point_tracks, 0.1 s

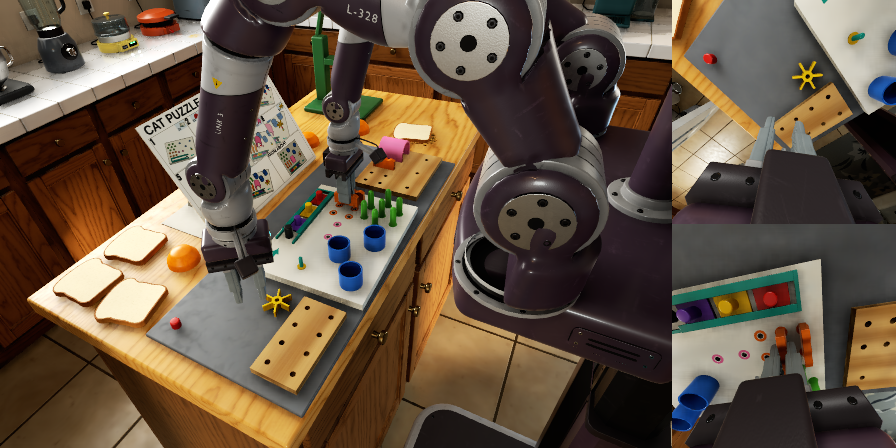R 25 -66 998, 6 78 63, 44 -59 68, 10. L -138 106 692, 5 77 63, 98 -16 11, 27. Base. Camera 640, -6 -77 -63
0: (343.1, 148.9, 0.922)
1: (342.9, 198.1, 0.988)
2: (348.3, 191.2, 1.008)
10: (234.0, 232.6, 0.617)
11: (263.5, 286.6, 0.695)
12: (234.3, 291.8, 0.690)
base: (0.000, 0.000, 0.000)

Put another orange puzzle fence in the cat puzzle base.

0: (343.2, 152.1, 0.927)
1: (343.9, 199.8, 0.996)
2: (347.5, 195.1, 1.010)
10: (234.0, 232.4, 0.617)
11: (263.5, 286.6, 0.695)
12: (234.3, 291.7, 0.690)
